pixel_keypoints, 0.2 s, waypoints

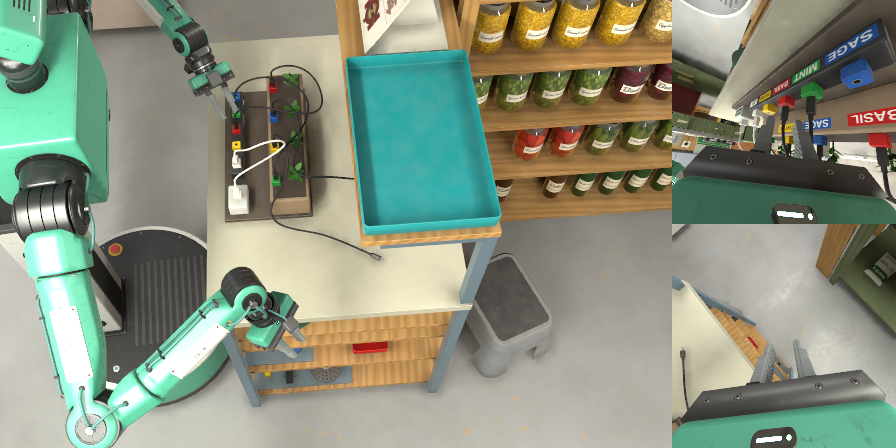R -86 253 1510, 42 61 67, -44 79 -43, 28. L -287 -300 1932, 43 85 31, 81 -52 28, 28. Base. Camera 1649, -1 -48 -88

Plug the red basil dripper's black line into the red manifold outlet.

R430634500463664500453693500 L365246476392301489377314490 B500500500
